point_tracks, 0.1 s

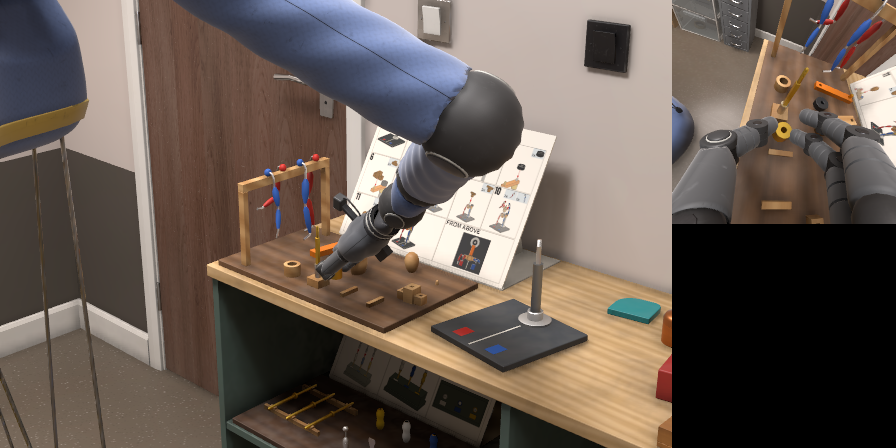R -1 70 1950, -41 38 83, 66 -51 56, 21, tips 0 -20 178, 15 29 178, -15 18 179. Base. Camera 825, -1 -94 -35
0: (363.0, 237.2, 1.851)
1: (327.0, 267.9, 1.939)
2: (341.7, 256.0, 1.962)
3: (0.000, -0.020, 0.178)
4: (0.015, 0.029, 0.178)
5: (-0.015, 0.018, 0.179)
base: (0.000, 0.000, 0.000)

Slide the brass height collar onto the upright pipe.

0: (371.8, 234.3, 1.840)
1: (340.6, 262.2, 1.936)
2: (350.5, 255.0, 1.949)
3: (0.000, -0.015, 0.176)
5: (-0.015, 0.005, 0.174)
